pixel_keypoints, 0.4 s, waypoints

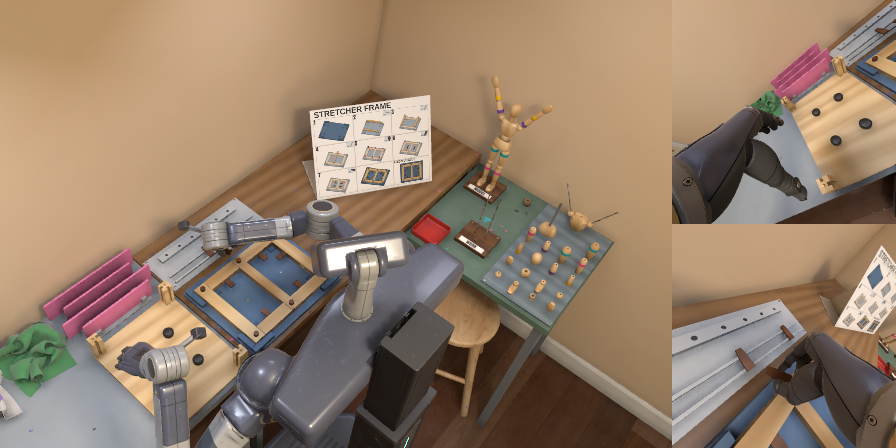R -330 76 1908, -15 63 76, 28 -71 64, 4, tips 15 32 124, 16 58 125, 7 44 65, -10 41 57, -22 40 52. L -424 341 1468, -8 65 76, 76 53 -37, 96, tips 15 12 123, 21 -106 124, 4 -106 125, -13 -107 122, -28 -104 102. Base. Camera 1571, 9 -65 -76

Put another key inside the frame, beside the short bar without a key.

R401544462405584467403578463t502515494i503484494m500501498r500501499l500501499 L308681500
